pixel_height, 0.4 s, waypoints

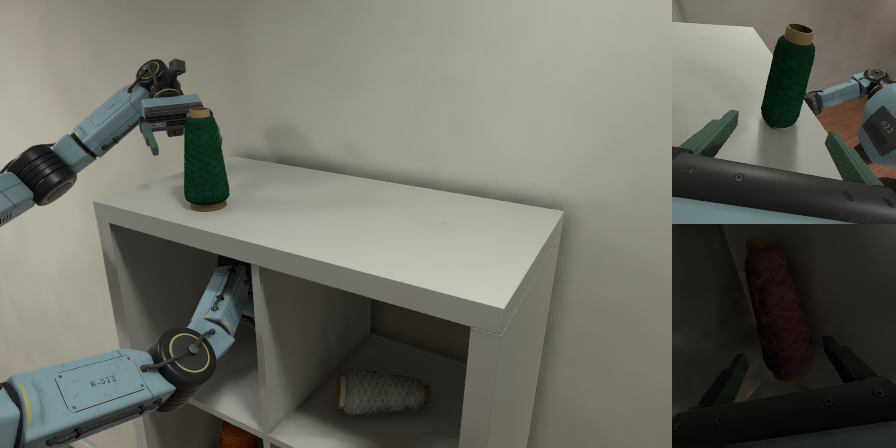R -156 627 1068, 17 79 58, -38 60 -70, 94. L -284 229 1005, 44 46 -78, -88 2 -48, 110. Camera 701, 0 37 93, 100 0 0

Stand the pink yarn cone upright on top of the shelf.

R271313049500500500500 L186142471
